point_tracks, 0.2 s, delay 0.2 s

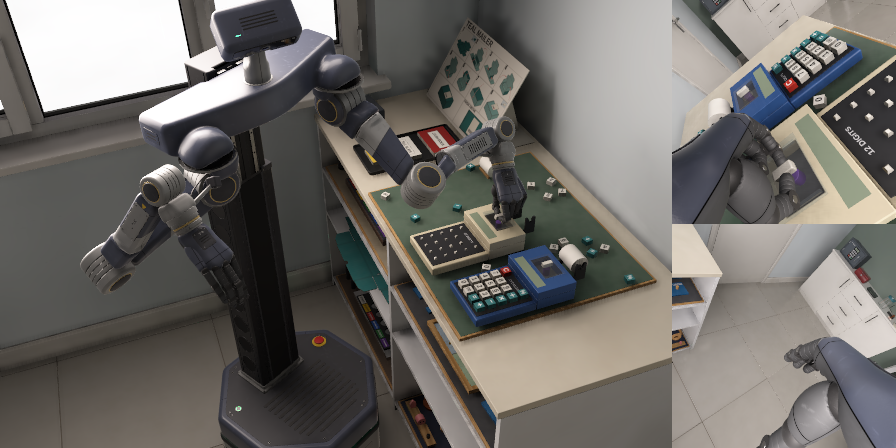R -231 121 1624, 8 78 62, 74 37 -56, 96, tips 15 -12 123, 21 106 124, 4 106 125, -13 107 122, -28 104 102. L 439 -12 2112, 1 81 59, -23 -57 79, 2, tips 18 -34 107, 18 -56 108, 6 -45 63, -10 -43 56, -22 -42 51. Base. Camera 1406, -7 -78 -62
0: (212.6, 236.9, 1.550)
1: (204.5, 270.5, 1.657)
2: (241.5, 294.0, 1.592)
3: (0.015, -0.012, 0.123)
4: (0.021, 0.106, 0.124)
5: (0.004, 0.106, 0.125)
6: (-0.013, 0.107, 0.122)
7: (-0.028, 0.104, 0.102)
10: (504.9, 180.9, 2.041)
11: (497.9, 216.4, 2.120)
12: (501.1, 221.0, 2.103)
13: (0.018, -0.034, 0.107)
14: (0.018, -0.056, 0.108)
15: (0.006, -0.045, 0.063)
16: (-0.010, -0.043, 0.056)
17: (-0.022, -0.042, 0.051)
base: (0.000, 0.000, 0.000)

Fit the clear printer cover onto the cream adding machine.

0: (212.8, 236.8, 1.550)
1: (204.6, 270.4, 1.657)
2: (241.7, 293.9, 1.592)
10: (502.7, 182.7, 2.042)
11: (497.6, 217.9, 2.122)
12: (500.5, 222.2, 2.106)
13: (0.018, -0.045, 0.101)
14: (0.021, -0.042, 0.099)
17: (-0.021, -0.041, 0.051)
